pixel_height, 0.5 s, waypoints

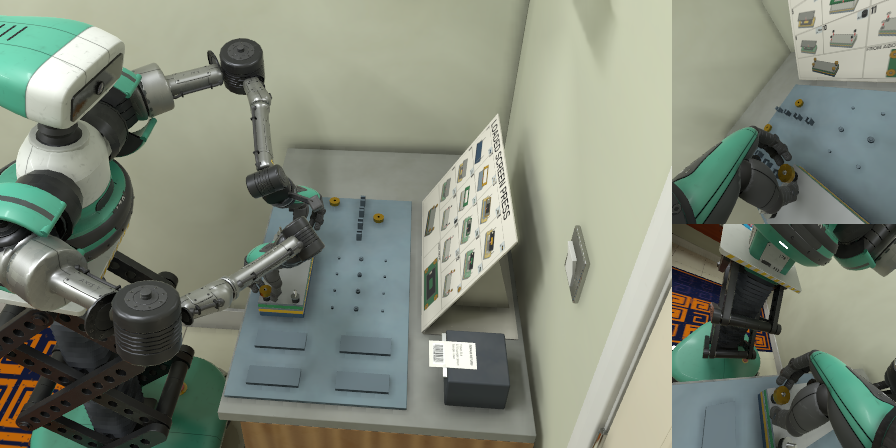R -163 1002 951, -1 100 1, -73 -1 68, 29, tips 15 24 124, 24 69 125, 7 69 125, -10 40 66, -22 39 60. L -82 1000 1134, 0 100 -1, -54 -1 -84, 30, tips 15 -24 124, 24 -69 125, 7 -70 125, -10 -40 66, -22 -39 60. Base. Camera 1080, -1 66 75, 100 2 0

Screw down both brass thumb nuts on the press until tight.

R265290077500486499501t500500500r500500499l500500500 L307229079501487501501t500501501i499500500m500500500r500500500l500500499 B500500500
